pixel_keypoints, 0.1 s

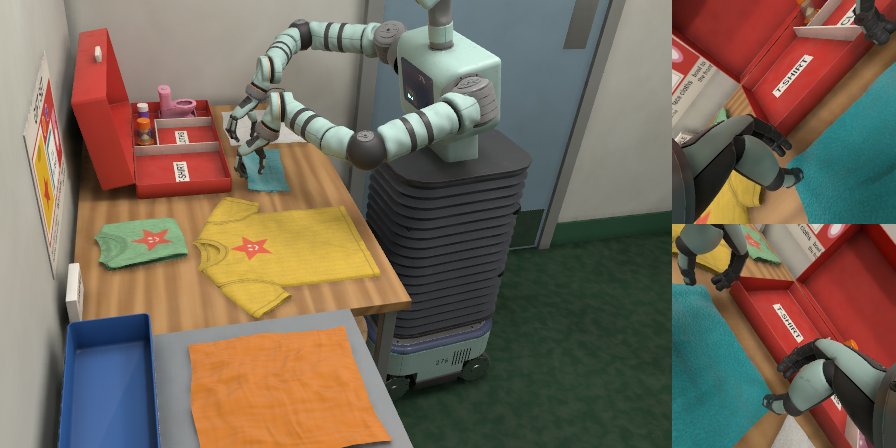R -265 -254 1865, 1 82 58, -87 29 -39, 33, tips 13 16 104, 18 62 105, 3 63 105. L -224 -139 1731, 6 81 58, 96 -21 18, 27, tips 12 -20 104, 18 -59 105, 4 -59 105. Base. Camera 1671, 7 -84 -55

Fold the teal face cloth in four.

R409307497421360500403369494t500498500i500502500m500502500 L411358497426416498406421497t500502501i500498500m500498500 B500500500
